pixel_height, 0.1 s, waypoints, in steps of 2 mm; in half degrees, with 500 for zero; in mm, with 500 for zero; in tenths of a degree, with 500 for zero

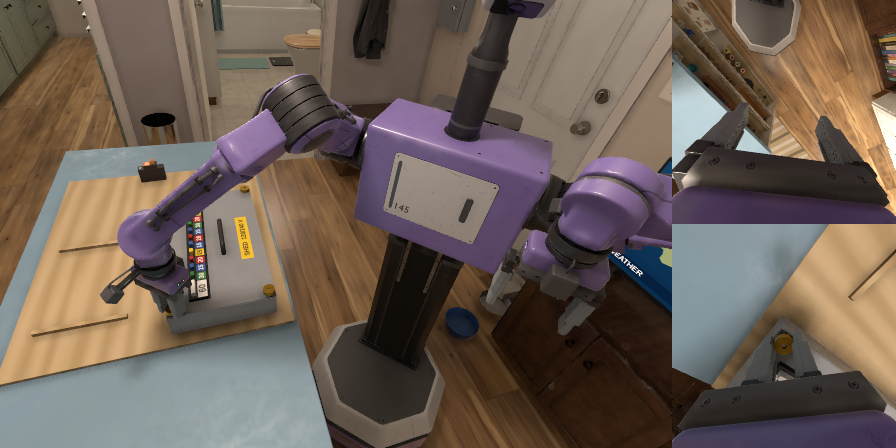R -284 654 449, 0 100 -1, -92 0 39, 26. L 331 428 326, 0 100 0, 89 0 -46, 94. Base. Camera 1562, 6 66 75, 100 -9 0

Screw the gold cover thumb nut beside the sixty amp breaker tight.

R171306454500529500474 L527307567 B500500500
